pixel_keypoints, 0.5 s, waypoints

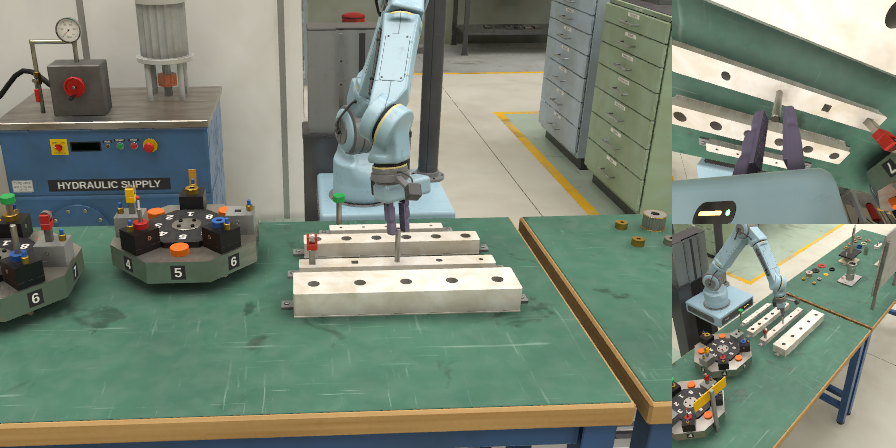R 107 7 1377, 9 96 26, -83 22 -51, 19. Base. Camera 655, 0 -92 -40

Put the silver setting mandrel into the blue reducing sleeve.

R554419505567511504550517504 B500500500
